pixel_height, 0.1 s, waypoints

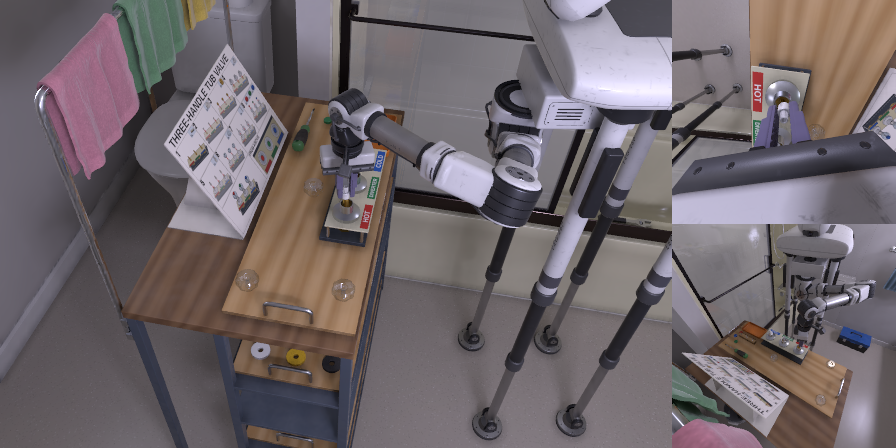R 37 948 1015, 0 100 0, -99 0 -16, 16. Camera 1096, 1 72 69, 100 -2 0

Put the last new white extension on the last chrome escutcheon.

R346189142500500500494
